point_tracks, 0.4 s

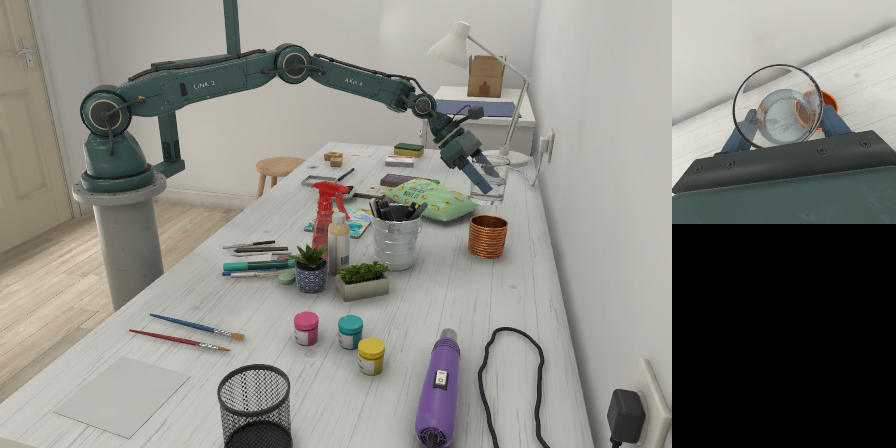R 336 -91 1122, 64 76 -6, -48 35 -80, 75. Camera 1246, 0 -92 -39
0: (453.1, 139.4, 1.129)
1: (494.4, 175.0, 1.160)
2: (483.9, 187.4, 1.084)

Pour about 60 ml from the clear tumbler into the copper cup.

done
